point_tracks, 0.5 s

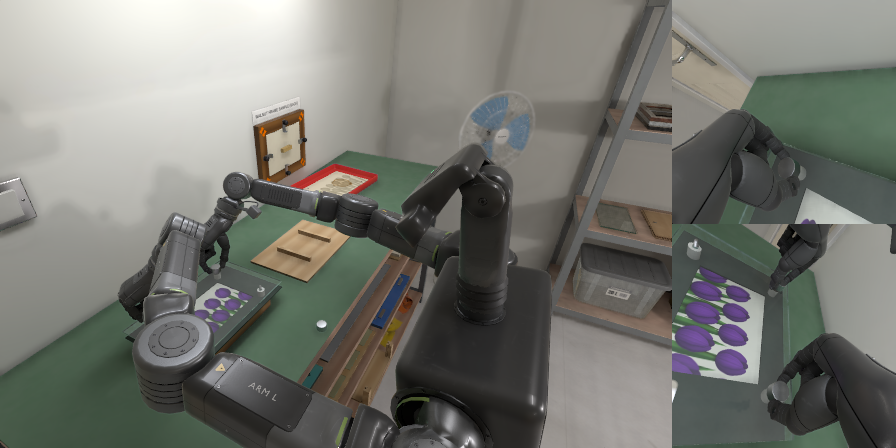R -315 111 950, -1 86 50, -76 32 -57, 9, tips 15 30 124, 16 63 125, 6 45 62, -10 43 56, -22 42 51. L -407 199 795, -1 87 50, 93 -17 31, 10, tips 15 -30 124, 15 -63 125, 7 -45 63, -10 -43 56, -22 -42 51. Base. Camera 652, 1 -87 -50
0: (206.6, 226.2, 0.889)
1: (219.4, 263.6, 0.958)
2: (208.8, 267.9, 0.941)
3: (0.015, 0.030, 0.124)
4: (0.016, 0.063, 0.125)
5: (0.006, 0.045, 0.062)
6: (-0.010, 0.043, 0.056)
7: (-0.022, 0.042, 0.051)
10: (134.1, 270.1, 0.735)
11: (156.0, 312.5, 0.800)
12: (141.1, 315.9, 0.791)
13: (0.015, -0.030, 0.124)
14: (0.015, -0.063, 0.125)
15: (0.007, -0.045, 0.063)
16: (-0.010, -0.043, 0.056)
17: (-0.022, -0.042, 0.051)
base: (0.000, 0.000, 0.000)

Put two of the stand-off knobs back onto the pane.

0: (206.4, 227.0, 0.887)
1: (218.4, 266.1, 0.949)
2: (210.8, 265.9, 0.950)
3: (0.018, 0.045, 0.119)
4: (0.017, 0.049, 0.121)
7: (-0.022, 0.042, 0.050)
10: (134.0, 270.4, 0.735)
11: (152.4, 315.3, 0.793)
12: (145.3, 312.9, 0.799)
13: (0.017, -0.046, 0.119)
14: (0.017, -0.049, 0.121)
